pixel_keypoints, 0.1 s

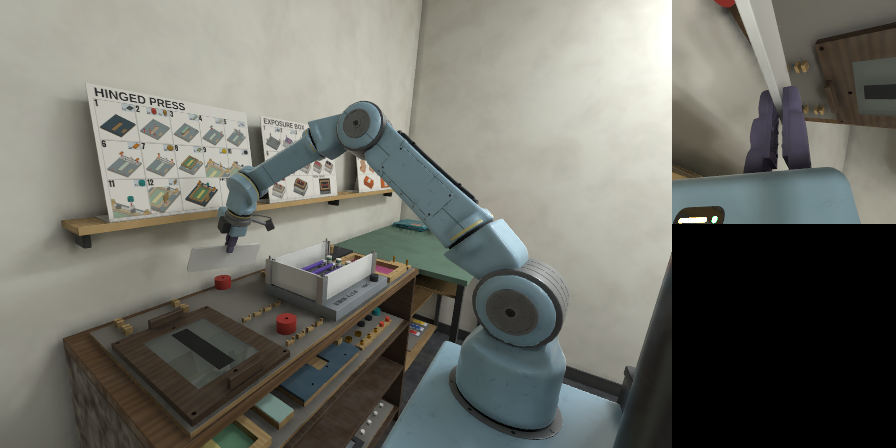R -294 65 831, -38 83 42, 59 56 -57, 5. Base. Camera 1254, 6 -98 -21

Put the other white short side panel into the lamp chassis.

R420458521409511514410516518 B500500500
